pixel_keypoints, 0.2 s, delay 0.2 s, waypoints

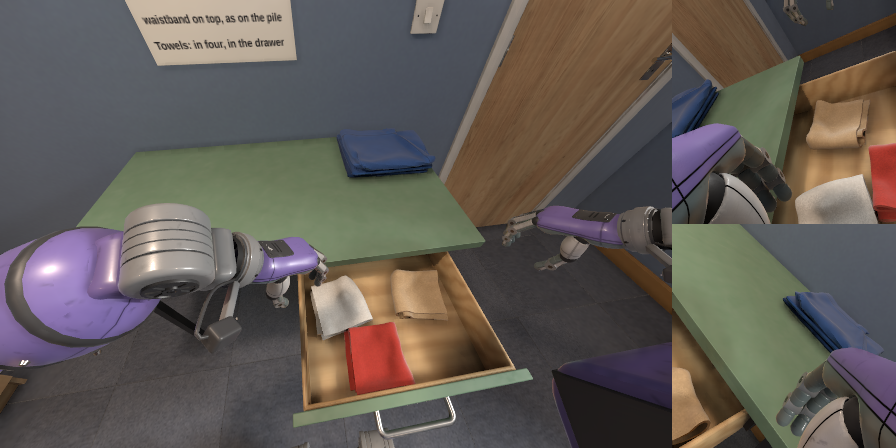R 377 56 446, -5 60 80, -55 -68 48, 50, tips 15 14 124, 21 79 125, 4 80 126, -12 80 122. L -61 113 388, 0 66 75, -77 47 -42, 51, tips 15 -14 124, 21 -80 125, 4 -79 125, -13 -80 122. Base. Head -9 49. Camera 1245, 0 -66 -75

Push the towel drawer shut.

R742483501706562497670521503t500500500i500500500r500500500 L380517465391606466428556489t500500500i499500500m500499501 B500500500 E496500
